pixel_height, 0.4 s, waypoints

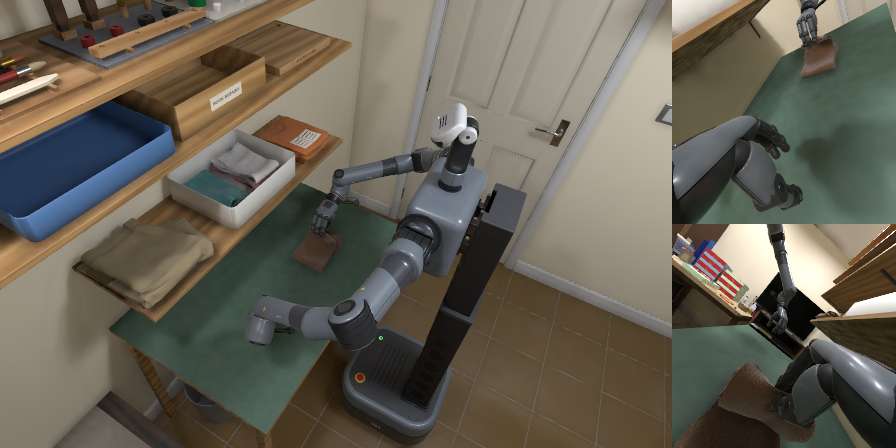R 21 1264 1202, -26 85 -45, -41 -52 -75, 3, tips 17 28 123, 23 47 124, 6 49 126, -13 48 121. L -152 1246 723, 1 100 1, 28 0 -96, 50, tips 17 -13 124, 27 -80 125, 6 -80 125, -16 -80 121. Base. Camera 1365, 5 71 70, 100 -7 0

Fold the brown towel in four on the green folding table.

R323233067497500501497t504534486i499482491m500489493r500500500 L263332119500500500501t500500500i500500500m500500500r500500500 B500500500
